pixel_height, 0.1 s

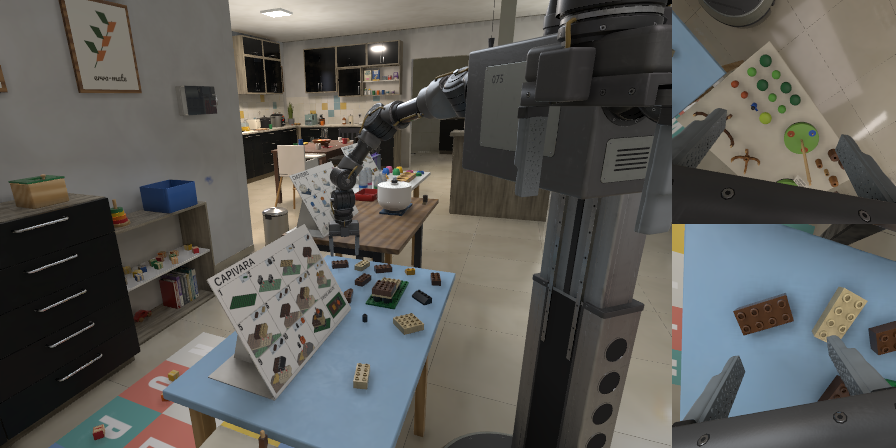R 15 546 1376, 0 100 0, 100 0 7, 83. L 201 82 316, 0 100 0, 27 0 -96, 110. Base. Camera 619, -1 30 95, 100 3 0

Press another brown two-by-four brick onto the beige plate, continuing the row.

R339250069500494500500 L579196537 B500500500
